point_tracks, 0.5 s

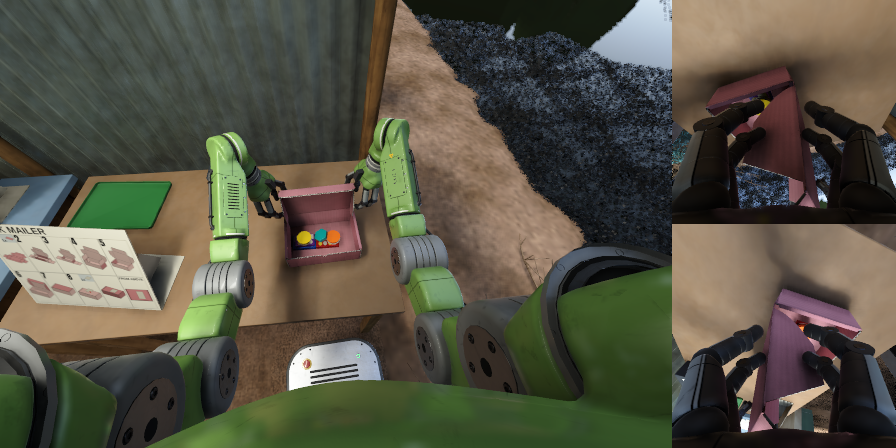R 68 -91 795, -28 51 82, 42 83 -37, 44, tips 18 -30 147, 18 30 147, -18 30 146, -18 -30 146. L -188 -60 779, 27 44 86, 16 -90 41, 44, tips 18 30 147, 18 -30 147, -18 -30 146, -18 30 147. Base. Camera 812, 0 -52 -85
0: (369.7, 171.2, 0.697)
1: (351.0, 188.4, 0.807)
2: (359.7, 203.4, 0.783)
3: (0.018, -0.030, 0.147)
4: (0.018, 0.030, 0.147)
5: (-0.018, 0.030, 0.146)
6: (-0.018, -0.030, 0.146)
10: (257.2, 183.3, 0.676)
11: (279.9, 196.2, 0.792)
12: (274.8, 213.2, 0.766)
13: (0.018, 0.030, 0.147)
14: (0.018, -0.030, 0.147)
15: (-0.018, -0.030, 0.146)
16: (-0.018, 0.030, 0.147)
base: (0.000, 0.000, 0.000)

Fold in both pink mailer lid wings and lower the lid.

0: (372.9, 197.7, 0.695)
1: (352.5, 202.3, 0.808)
2: (360.6, 219.2, 0.800)
5: (-0.018, 0.030, 0.147)
10: (260.3, 210.3, 0.674)
11: (281.6, 210.5, 0.794)
12: (277.5, 229.1, 0.783)
15: (-0.018, -0.029, 0.147)
16: (-0.018, 0.029, 0.147)
